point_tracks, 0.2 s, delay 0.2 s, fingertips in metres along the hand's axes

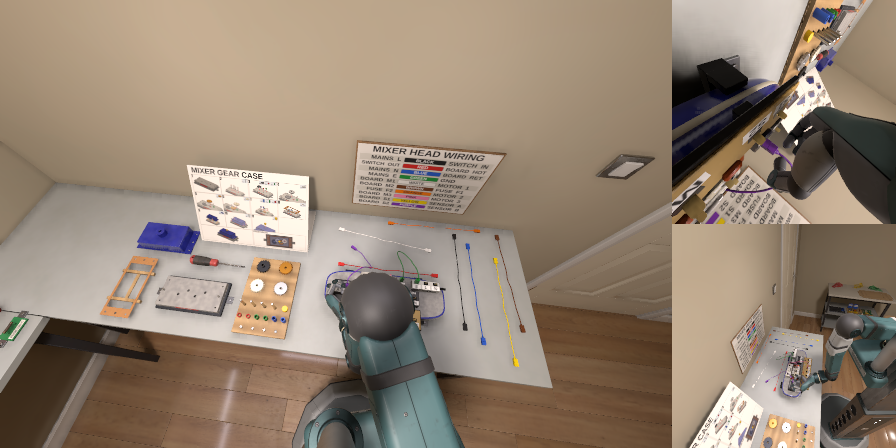R 36 180 840, 38 -65 66, -92 -21 32, 9, tips 18 30 106, 18 64 108, 6 44 72. Base. Head 82 58. Camera 930, 0 -53 -85
0: (331.8, 313.7, 0.761)
1: (350.9, 281.6, 0.836)
2: (342.2, 279.0, 0.845)
3 thumb: (0.018, 0.030, 0.106)
4 index: (0.018, 0.064, 0.108)
5 middle: (0.006, 0.044, 0.072)
base: (0.000, 0.000, 0.000)
head: (1.432, 1.014)

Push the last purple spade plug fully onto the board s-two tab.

0: (328.3, 316.1, 0.696)
1: (348.2, 284.3, 0.783)
2: (339.0, 281.3, 0.790)
4 index: (0.018, 0.064, 0.107)
5 middle: (0.006, 0.043, 0.074)
